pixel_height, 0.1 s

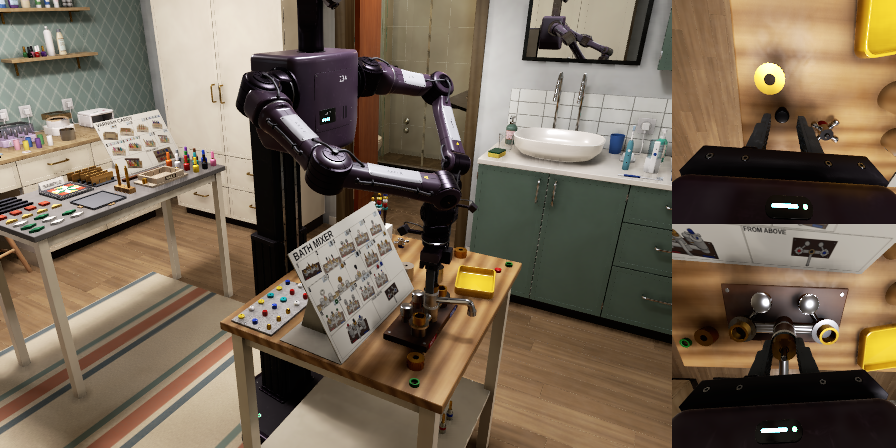R 248 690 1185, 0 100 0, 40 0 92, 32. L 368 765 1605, 0 100 0, -53 0 -85, 37. Base. Camera 814, 0 40 92, 100 1 0

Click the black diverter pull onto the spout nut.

R431284124500502500514 L443245034500500500500 B500500500
